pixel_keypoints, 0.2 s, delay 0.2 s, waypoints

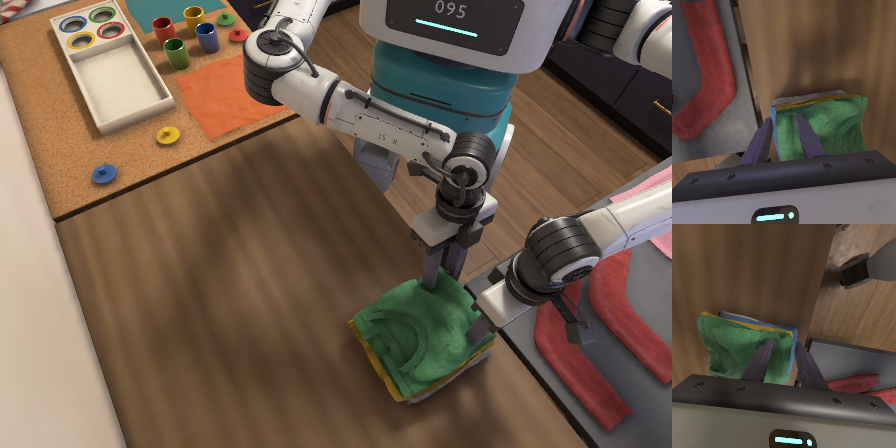R 185 87 790, 3 67 75, 85 -41 33, 41. L 247 172 736, -6 55 83, -85 41 -34, 42. Base. Camera 808, -1 -51 -86

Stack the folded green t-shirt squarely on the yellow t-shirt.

R612507498587585498616561500 L674610499632670499661640500 B500500500
